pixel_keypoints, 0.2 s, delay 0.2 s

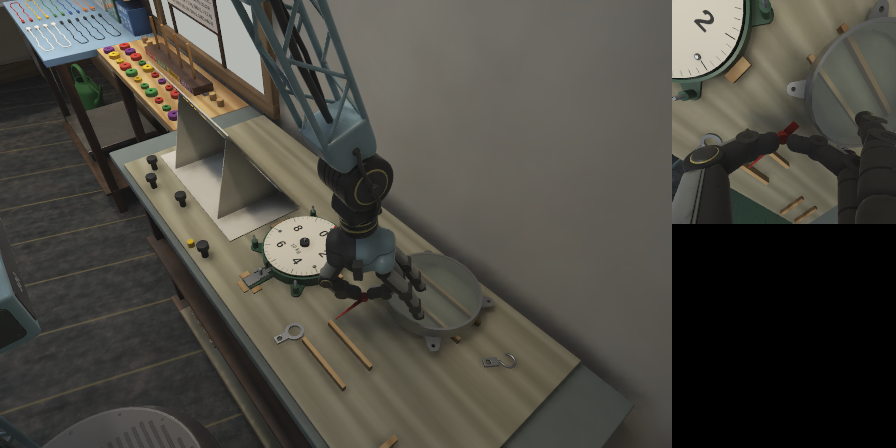R 53 131 790, 10 73 68, 99 1 -15, 8, tips 0 -18 158, 30 101 174, 0 14 160, -30 96 176. Camera 722, 1 -72 -69

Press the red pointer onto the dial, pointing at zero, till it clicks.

R529548485526613488535604502t500509495i500498501m500486492r500499500
